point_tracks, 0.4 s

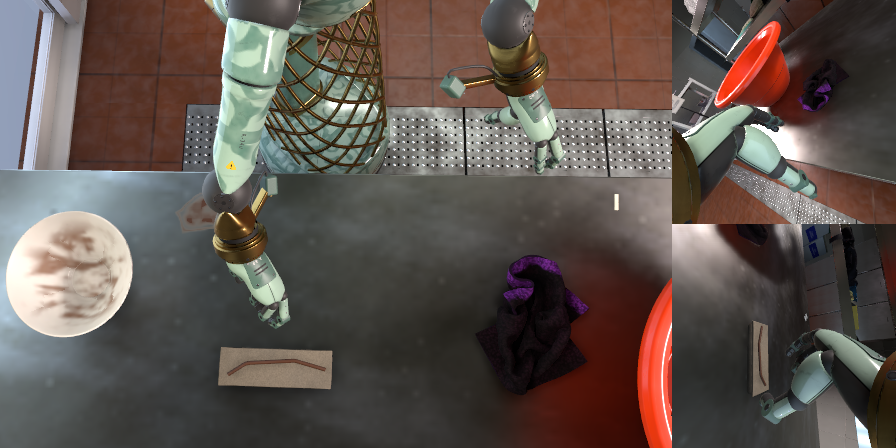R -112 107 796, -32 44 84, 62 77 -16, 42, tips 12 2 98, 13 77 99, 5 37 62. L 251 -114 798, 0 21 98, -70 -70 15, 81, tips 13 10 103, 18 -89 104, 3 -89 105. Camera 934, 0 -21 -98
0: (274.4, 267.6, 0.695)
1: (241.5, 282.1, 0.801)
2: (268.0, 317.1, 0.791)
3: (0.012, 0.002, 0.098)
4: (0.013, 0.077, 0.099)
5: (0.005, 0.037, 0.062)
10: (546.0, 106.4, 0.680)
11: (488.6, 117.1, 0.805)
12: (542.5, 166.1, 0.790)
13: (0.013, 0.010, 0.103)
14: (0.018, -0.089, 0.104)
15: (0.003, -0.089, 0.105)

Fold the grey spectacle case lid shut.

done
